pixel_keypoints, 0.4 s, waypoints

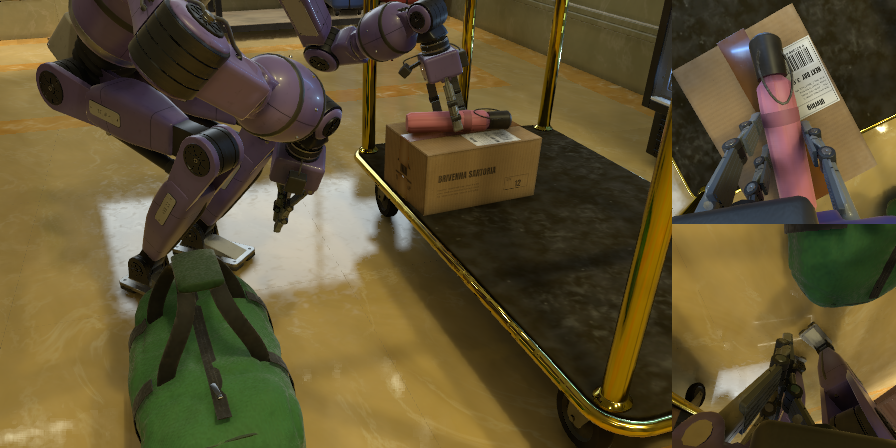R -110 -20 1243, -31 67 68, -95 -23 -21, 0. L 276 -247 1508, 31 85 42, 6 42 -90, 50. Camera 878, -1 -88 -47

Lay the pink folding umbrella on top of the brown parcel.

R459416500449486501437481500 L603271501621353490610335511
